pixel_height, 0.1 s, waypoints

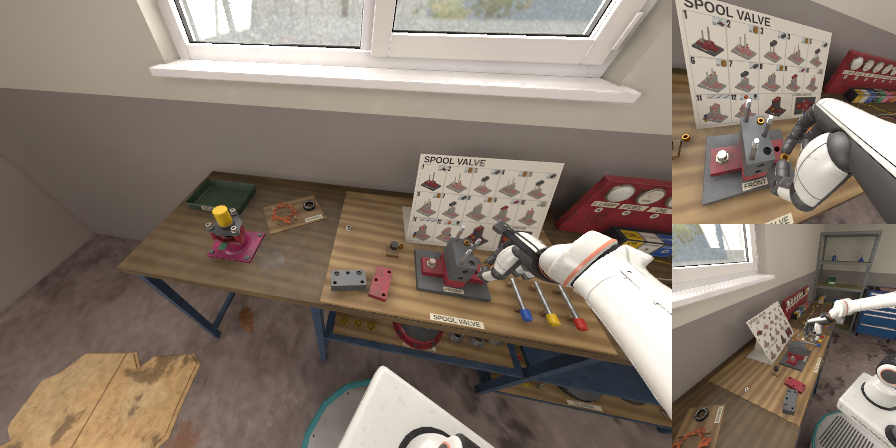R 400 521 326, -21 96 17, 72 3 69, 2, tips 24 50 154, 26 81 156, 9 64 89, -14 61 79, -31 60 72. Base. Camera 687, 0 73 69, 100 0 0

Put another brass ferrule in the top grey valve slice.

R478262155504503496498t503513494i502488494m500500500r500500500l501499501 B500501500
